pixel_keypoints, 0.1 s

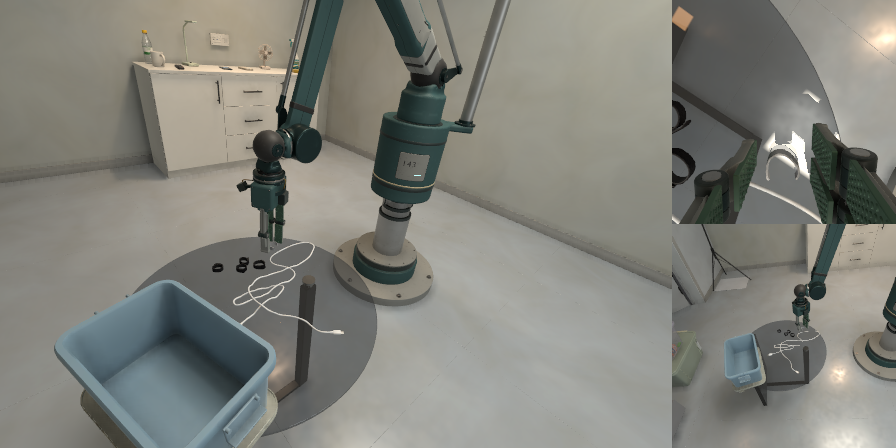R -210 52 970, -10 86 51, 24 -47 85, 52. Camera 582, 10 -86 -51

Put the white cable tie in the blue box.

R433473500431527518435519483
